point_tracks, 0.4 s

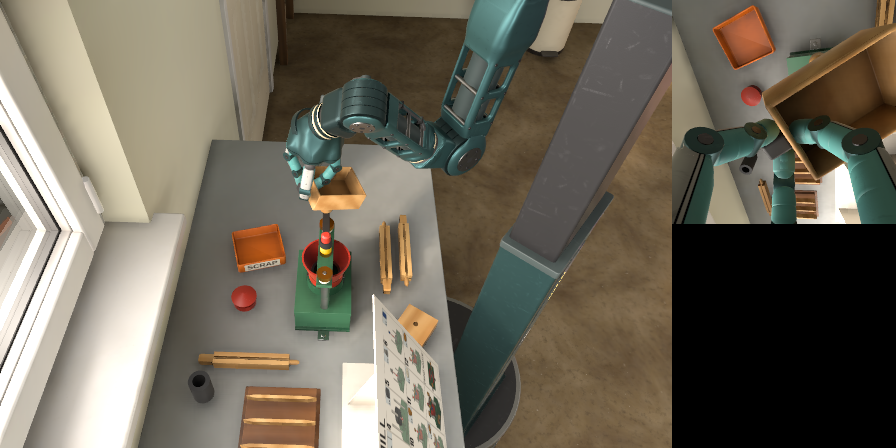R -51 -70 998, -16 61 77, 76 57 -30, 12, tips 0 -14 152, 12 7 151, -14 8 151. Base. Camera 1042, 3 -63 -78
0: (315.8, 135.5, 0.905)
1: (300.2, 179.4, 1.003)
2: (313.6, 189.2, 0.993)
3: (0.000, -0.014, 0.152)
4: (0.012, 0.007, 0.151)
5: (-0.014, 0.008, 0.151)
base: (0.000, 0.000, 0.000)

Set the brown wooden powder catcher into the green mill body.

0: (339.6, 165.0, 0.866)
1: (308.6, 211.6, 0.947)
2: (316.0, 219.6, 0.941)
3: (-0.002, 0.009, 0.138)
4: (-0.007, -0.003, 0.140)
5: (0.011, -0.014, 0.130)
